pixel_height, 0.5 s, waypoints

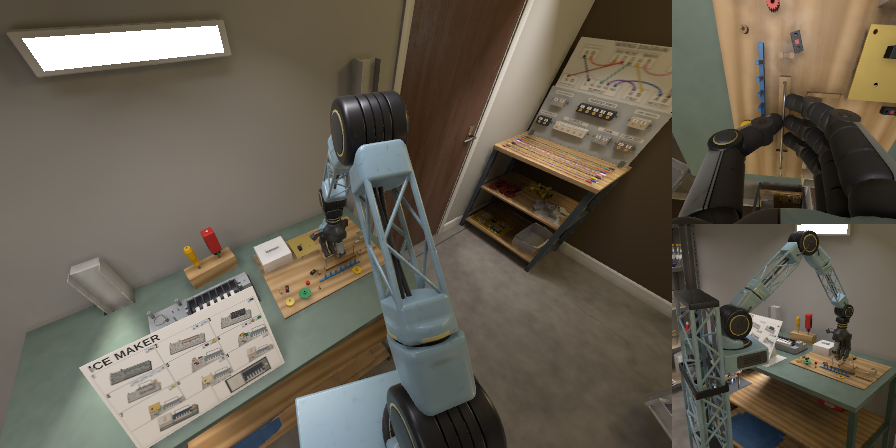R -6 834 708, 3 100 -5, -52 6 85, 0, tips 0 -13 175, 30 9 178, 0 9 177, -30 9 178. Base. Camera 928, 0 69 73, 100 0 0

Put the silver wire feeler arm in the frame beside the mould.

R333248117t500512494i500493497m500494497r500493497 B500500500
